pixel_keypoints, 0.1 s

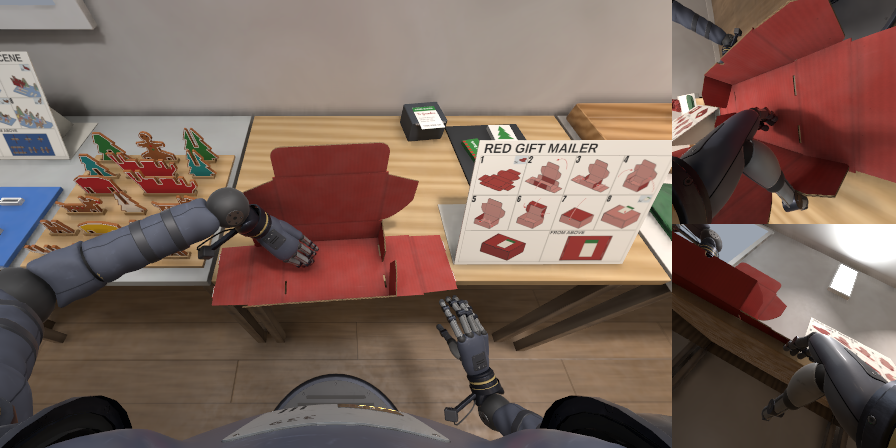R 269 233 719, -32 -56 76, -11 -78 -62, 95, tips 15 -8 124, 21 102 125, 4 102 125, -12 103 122, -28 101 104. L -122 47 711, 4 -3 100, -72 -69 1, 96, tips 14 21 118, 16 -117 117, 4 -116 120, -12 -112 119, -28 -109 99. Base. Head 0 56. Camera 1449, 0 -57 -82

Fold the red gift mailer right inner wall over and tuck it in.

R630685531599638523604603529t500500500m500501500r500500500l500501499 L439539514434505510466553514t501500500i505500500m501500500r500500500l499500500 B500500500
